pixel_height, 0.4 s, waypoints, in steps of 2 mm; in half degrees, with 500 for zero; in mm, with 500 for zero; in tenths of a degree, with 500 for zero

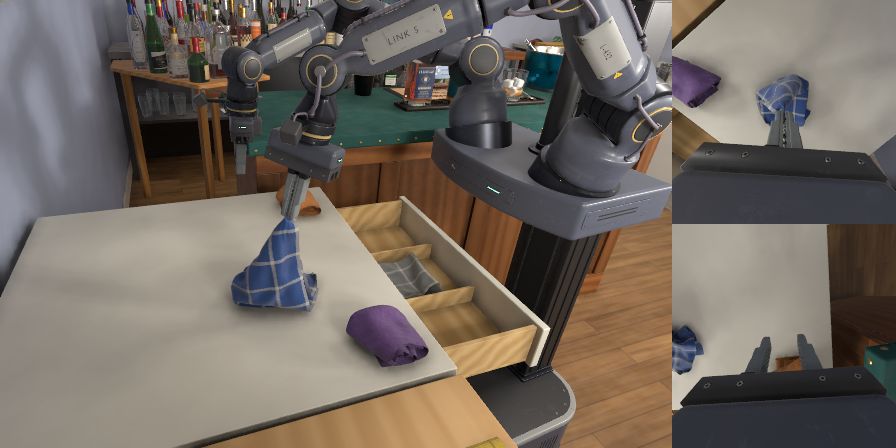R -208 388 953, -8 100 -2, -25 0 97, 37. L -59 330 628, -23 97 -7, -90 -18 40, 2. Base. Camera 1301, 2 49 87, 100 -4 0

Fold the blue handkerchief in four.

R239164456 L288242465494524498498 B500500500
